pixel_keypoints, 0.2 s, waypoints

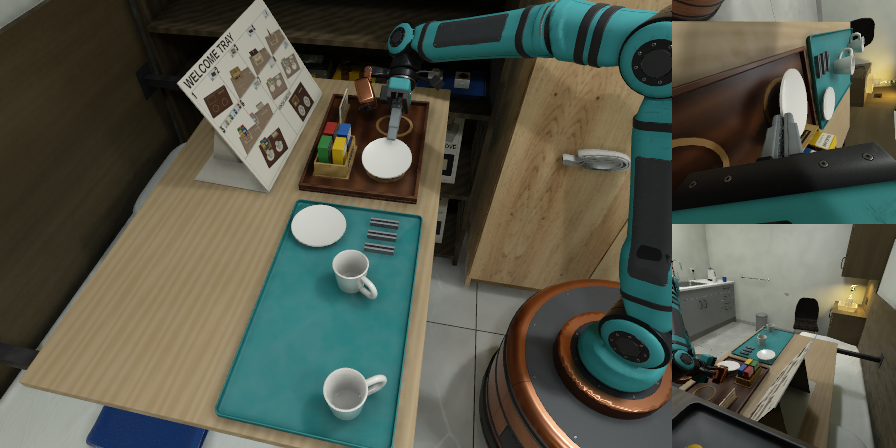R 133 -209 1079, -19 98 -5, -19 -8 -98, 3. Camera 727, -4 -67 -74

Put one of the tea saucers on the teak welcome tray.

R563305513554378510553376517
